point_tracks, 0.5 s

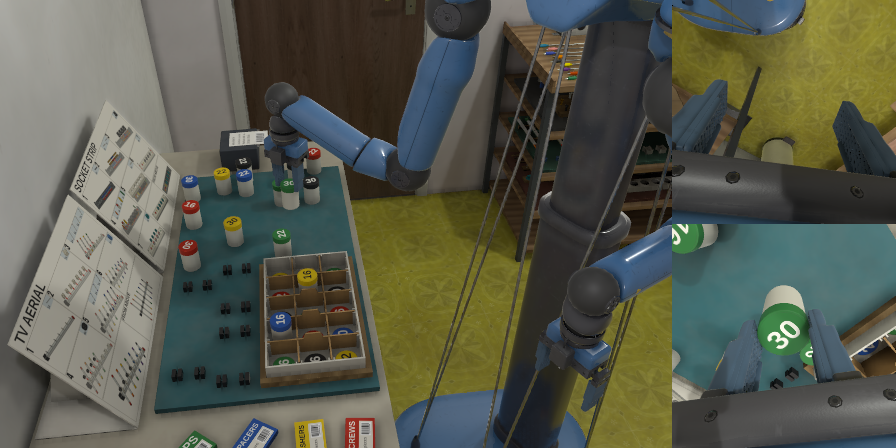R -114 -101 1546, 3 78 62, 87 28 -39, 43. L 405 278 1119, 3 78 62, 54 51 -67, 94. Base. Camera 1042, -3 -78 -62
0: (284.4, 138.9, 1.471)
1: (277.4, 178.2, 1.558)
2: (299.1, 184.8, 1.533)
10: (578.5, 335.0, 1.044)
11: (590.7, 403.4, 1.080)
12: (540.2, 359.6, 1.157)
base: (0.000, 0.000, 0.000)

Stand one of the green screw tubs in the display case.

0: (292.3, 168.4, 1.369)
1: (283.1, 213.8, 1.440)
2: (305.6, 211.2, 1.447)
10: (578.5, 335.2, 1.044)
11: (590.8, 403.6, 1.080)
12: (540.2, 359.7, 1.157)
